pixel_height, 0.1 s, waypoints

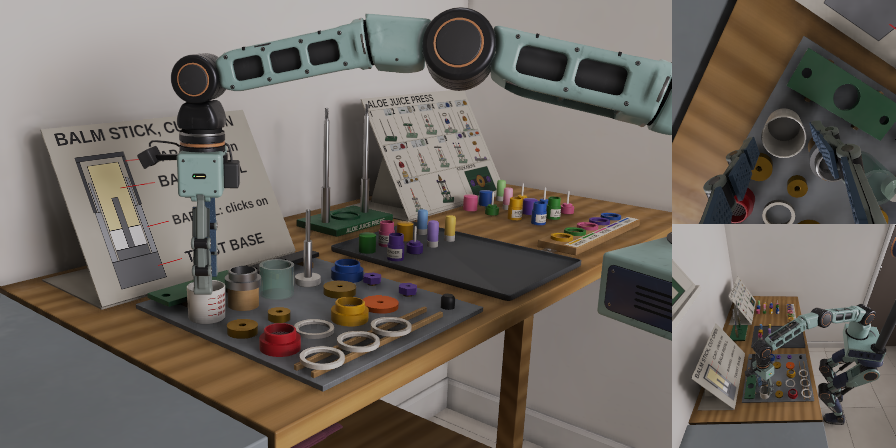R -186 360 1062, 0 100 0, -6 0 100, 68. Base. Camera 441, 0 26 97, 100 -1 0

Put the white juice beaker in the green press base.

R205282063
